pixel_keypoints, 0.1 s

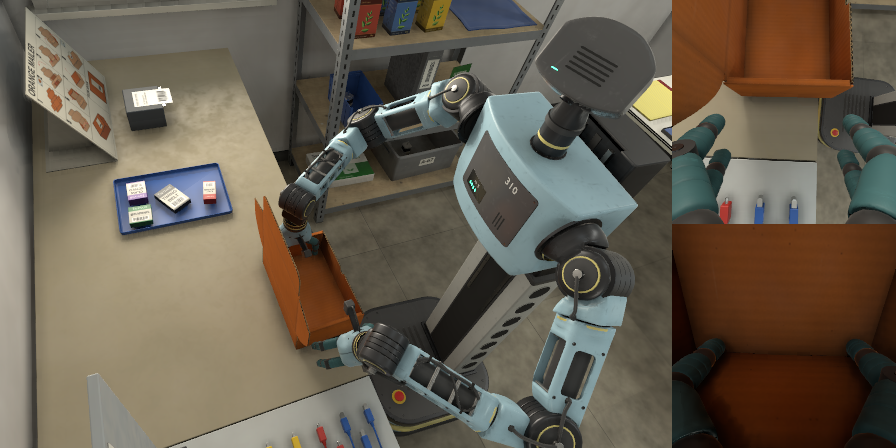R -119 77 1239, -13 59 80, -89 27 -35, 105, tips 20 -59 129, 19 62 128, -19 53 131, -19 -54 131. L 18 259 981, -28 21 93, 91 -25 33, 104, tips 19 60 131, 19 -60 131, -19 -60 131, -19 61 131. Base. Camera 1794, 13 -61 -78

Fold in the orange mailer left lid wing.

R458508511473535509437553514t499505502i500493503r500501500 L527721472533686474481708483i500500500m500500500r500500500 B500500500
